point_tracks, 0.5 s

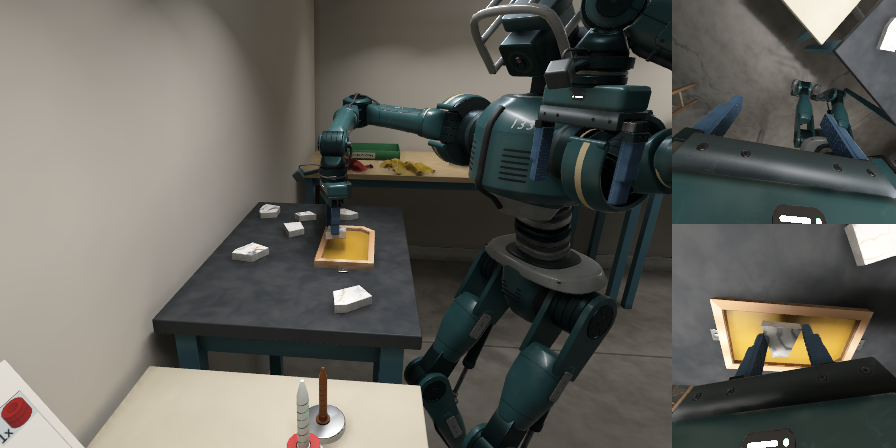R -8 5 1099, -1 94 34, -21 -33 92, 49. L 310 -55 559, -1 94 34, -37 -32 87, 110. Base. Camera 444, 1 -94 -34
0: (332.0, 179.2, 1.058)
1: (334.5, 229.7, 1.067)
2: (329.0, 220.6, 1.130)
10: (594.0, 84.0, 0.518)
11: (535.0, 170.3, 0.616)
12: (621.5, 194.1, 0.503)
base: (0.000, 0.000, 0.000)

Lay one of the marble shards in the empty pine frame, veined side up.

0: (333.1, 184.8, 1.062)
1: (335.8, 234.9, 1.072)
2: (329.8, 226.0, 1.132)
10: (594.0, 83.9, 0.518)
11: (534.9, 170.1, 0.616)
12: (621.4, 194.0, 0.503)
